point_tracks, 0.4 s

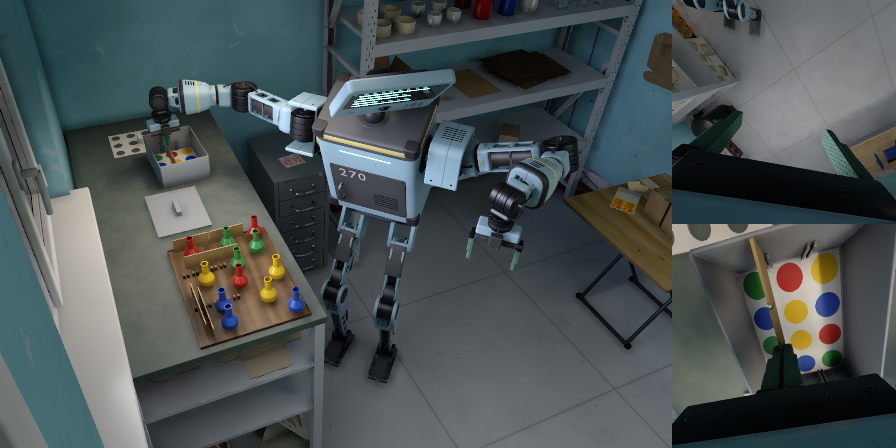R -651 -296 2321, -3 77 64, 88 -28 38, 2. L 426 97 1653, -3 77 64, 93 26 -27, 110. Base. Camera 1376, 3 -77 -64
0: (161.4, 119.0, 2.244)
1: (163.3, 146.9, 2.317)
2: (169.0, 145.6, 2.325)
10: (499.0, 224.6, 1.576)
11: (513.9, 264.9, 1.635)
12: (466.7, 251.7, 1.670)
base: (0.000, 0.000, 0.000)

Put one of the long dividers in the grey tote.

0: (162.9, 127.3, 2.267)
1: (164.9, 154.6, 2.340)
2: (170.1, 153.4, 2.348)
10: (499.0, 224.7, 1.576)
11: (513.8, 264.9, 1.635)
12: (466.7, 251.7, 1.670)
